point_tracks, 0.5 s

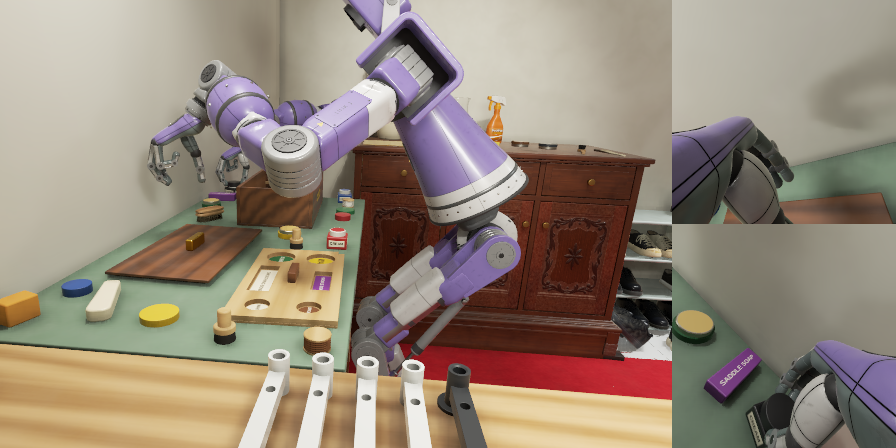R -330 -137 1445, -4 96 27, -98 1 -18, 36, tips 15 21 124, 24 72 125, 6 72 125, -10 42 56. L -342 -98 951, -2 96 29, 96 -6 27, 53, tips 15 5 124, 21 -62 126, 4 -63 125, -10 -41 66. Base. Camera 1072, 4 -96 -27
0: (232.1, 143.1, 1.412)
1: (241.8, 180.6, 1.450)
2: (224.2, 180.5, 1.440)
3: (0.015, 0.021, 0.124)
4: (0.024, 0.072, 0.125)
5: (0.006, 0.072, 0.125)
6: (-0.010, 0.042, 0.056)
10: (169.5, 119.2, 0.915)
11: (192.3, 176.4, 0.960)
12: (156.2, 177.5, 0.941)
13: (0.015, 0.005, 0.124)
14: (0.021, -0.062, 0.126)
15: (0.004, -0.063, 0.125)
16: (-0.010, -0.041, 0.066)
base: (0.000, 0.000, 0.000)

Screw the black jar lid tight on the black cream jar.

0: (232.3, 144.7, 1.415)
1: (237.0, 183.1, 1.434)
2: (230.0, 181.2, 1.461)
3: (0.016, 0.038, 0.121)
4: (0.023, 0.064, 0.123)
5: (0.006, 0.064, 0.123)
10: (169.3, 119.3, 0.916)
11: (192.1, 176.4, 0.961)
12: (156.0, 177.5, 0.941)
13: (0.015, 0.006, 0.124)
